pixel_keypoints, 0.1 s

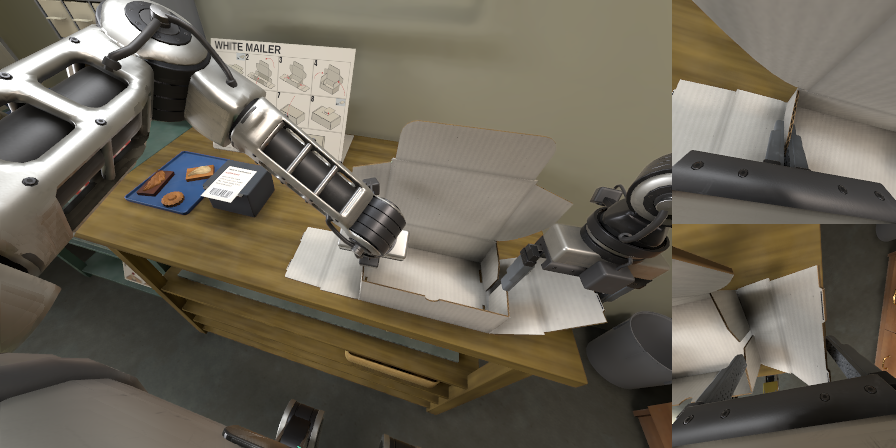R 337 105 408, -1 67 74, 97 19 -16, 110. L 74 50 533, 12 23 97, 97 18 -16, 3. Base. Head 17 48. Camera 455, 0 -67 -74

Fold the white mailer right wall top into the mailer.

R768528507666584506756611505 L534526524540542517526538519 B500500500
